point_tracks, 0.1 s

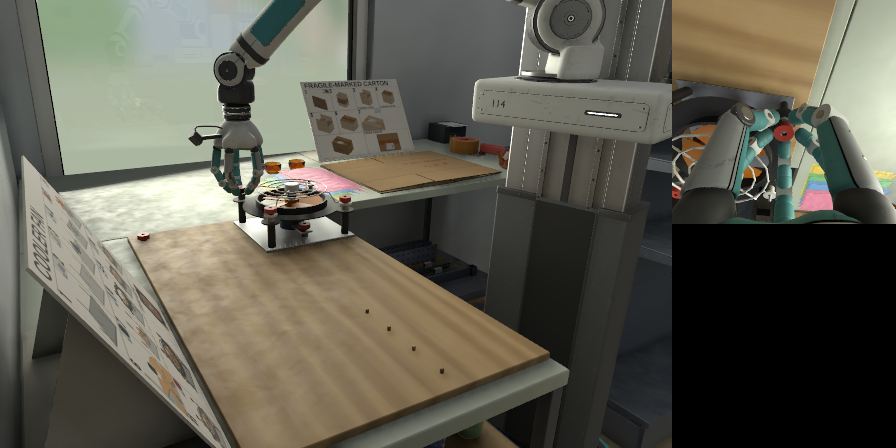R -213 -83 1189, -1 94 33, 27 -31 91, 29, tips 0 -22 147, 21 -7 146, 13 18 147, -13 19 147, -21 -7 147. Base. Camera 1243, 1 -94 -33
0: (236.9, 131.8, 1.149)
1: (234.8, 188.5, 1.166)
2: (244.2, 183.0, 1.211)
3: (0.000, -0.022, 0.147)
4: (0.021, -0.007, 0.146)
5: (0.013, 0.018, 0.147)
6: (-0.013, 0.019, 0.147)
7: (-0.021, -0.007, 0.147)
base: (0.000, 0.000, 0.000)

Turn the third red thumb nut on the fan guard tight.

0: (237.0, 131.9, 1.149)
1: (235.5, 188.2, 1.169)
2: (243.8, 183.4, 1.208)
3: (0.000, -0.018, 0.147)
4: (0.018, -0.006, 0.146)
5: (0.010, 0.015, 0.147)
6: (-0.011, 0.015, 0.147)
7: (-0.018, -0.006, 0.147)
